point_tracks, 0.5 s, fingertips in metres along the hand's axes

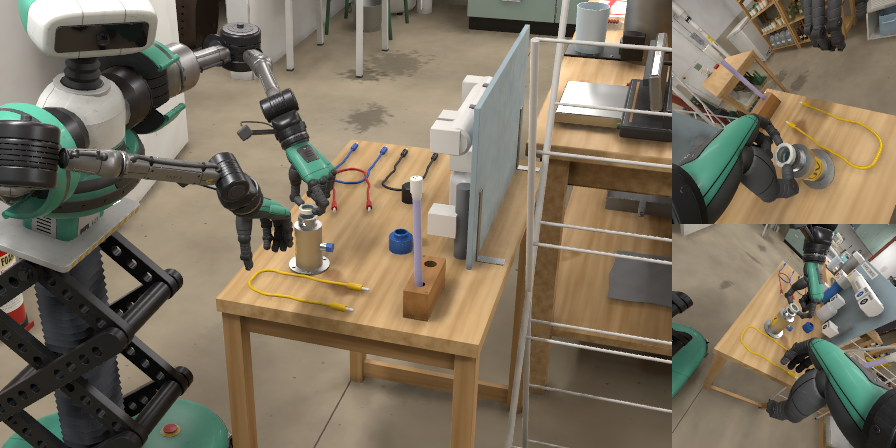R -136 51 1724, 2 89 46, 44 -42 80, 59, tips 15 10 124, 21 84 125, 4 84 125, -12 85 122, -27 84 111. L -53 -24 1942, 2 89 45, -65 -33 68, 18, tips 17 -23 106, 17 -69 108, 6 -45 63, -10 -42 56, -22 -41 51. Base. Camera 1760, -2 -89 -46
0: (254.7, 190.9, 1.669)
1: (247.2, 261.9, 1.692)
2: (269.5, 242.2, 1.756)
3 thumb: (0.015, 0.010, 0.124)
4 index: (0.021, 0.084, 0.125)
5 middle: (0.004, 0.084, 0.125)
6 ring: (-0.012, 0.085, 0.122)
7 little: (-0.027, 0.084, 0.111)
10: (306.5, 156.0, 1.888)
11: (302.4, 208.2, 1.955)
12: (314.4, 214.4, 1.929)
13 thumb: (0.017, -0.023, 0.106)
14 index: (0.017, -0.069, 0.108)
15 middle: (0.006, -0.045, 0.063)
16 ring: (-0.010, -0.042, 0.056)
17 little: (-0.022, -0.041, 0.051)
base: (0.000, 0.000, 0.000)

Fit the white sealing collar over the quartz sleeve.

0: (254.7, 191.0, 1.669)
1: (247.3, 261.9, 1.693)
2: (269.5, 242.3, 1.756)
6 ring: (-0.012, 0.086, 0.122)
7 little: (-0.028, 0.088, 0.110)
10: (306.7, 161.9, 1.894)
11: (304.8, 214.9, 1.956)
12: (312.1, 218.7, 1.940)
13 thumb: (0.018, -0.025, 0.106)
14 index: (0.018, -0.064, 0.106)
16 ring: (-0.011, -0.042, 0.056)
17 little: (-0.021, -0.041, 0.051)
